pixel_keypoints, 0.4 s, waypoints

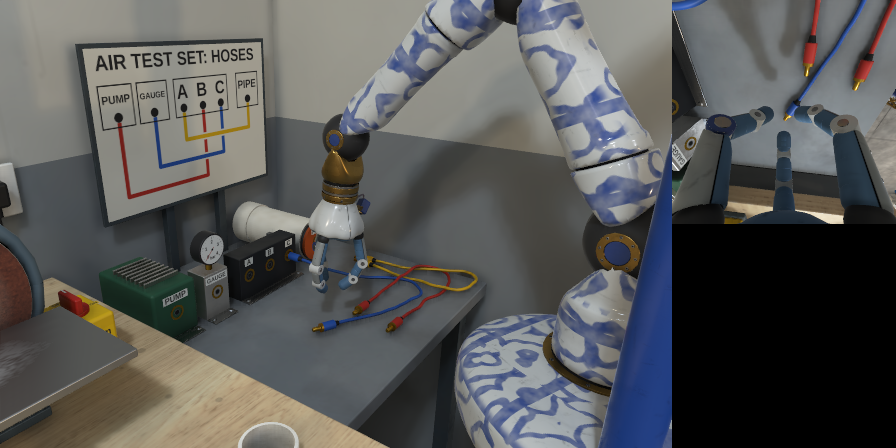R -10 97 926, -10 93 35, 48 36 -80, 29, tips 0 -22 147, 19 11 147, -20 11 147. Base. Camera 506, 1 -93 -36

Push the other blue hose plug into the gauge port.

R497501506485589503501607499t500500500i500501500m500500500 B500500500
